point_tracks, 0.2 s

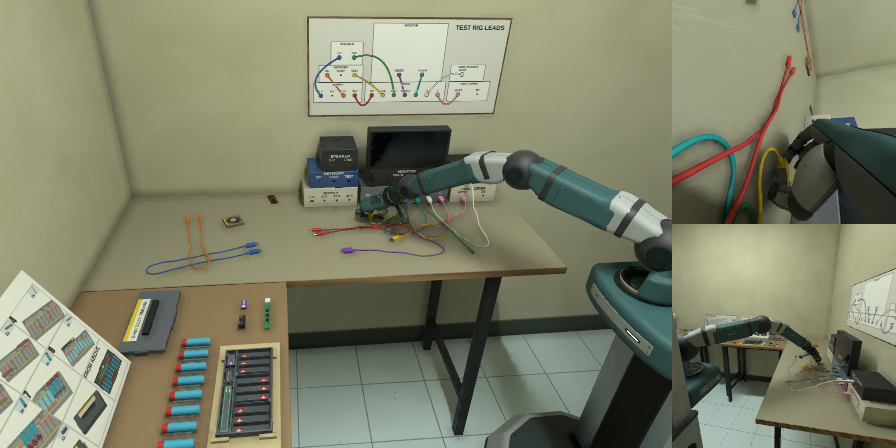R 119 -24 1631, 3 41 91, -99 -10 8, 4, tips 18 33 106, 18 61 108, 6 44 68. Base. Camera 1633, 2 -86 -51
0: (371.0, 200.0, 1.522)
1: (373.2, 216.3, 1.630)
2: (366.2, 215.6, 1.632)
3: (0.018, 0.033, 0.106)
4: (0.018, 0.061, 0.108)
5: (0.006, 0.044, 0.068)
base: (0.000, 0.000, 0.000)

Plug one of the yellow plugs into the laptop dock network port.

0: (371.6, 204.6, 1.524)
1: (371.3, 214.7, 1.640)
2: (365.3, 214.4, 1.640)
3: (0.018, 0.035, 0.105)
4: (0.018, 0.059, 0.107)
